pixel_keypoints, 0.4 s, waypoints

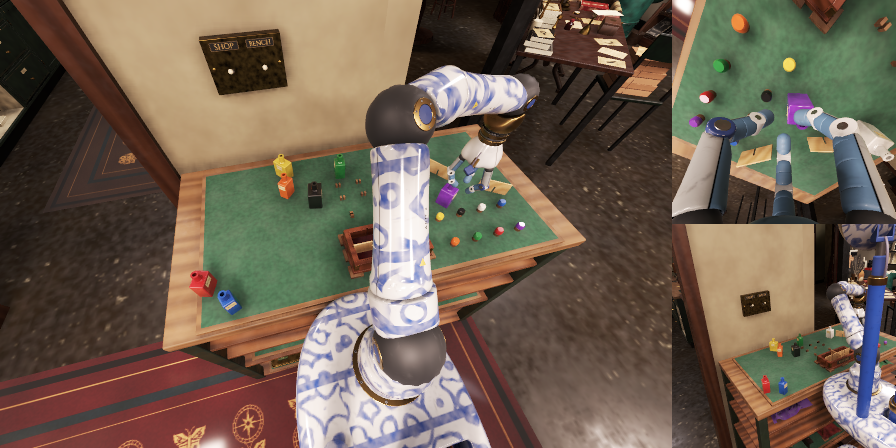R 354 -112 727, -1 57 82, -37 -77 53, 28, tips 0 -22 147, 19 11 147, -19 11 147. Base. Head -15 55. Camera 662, 0 -57 -82

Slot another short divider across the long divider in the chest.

R668366568648425562646412556t500500500i500500500m500500500 B500500500
